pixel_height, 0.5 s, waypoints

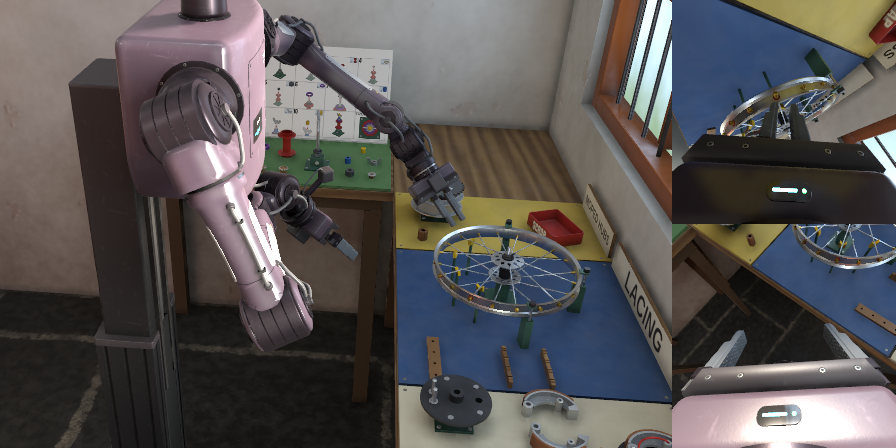R 22 781 1284, 51 75 41, 62 0 -78, 110. L 310 829 1482, 57 70 -43, 82 -45 36, 15. Base. Camera 952, 2 50 87, 100 -4 0

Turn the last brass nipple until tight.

R332240172499500501500 L462220127523495546500 B500500500
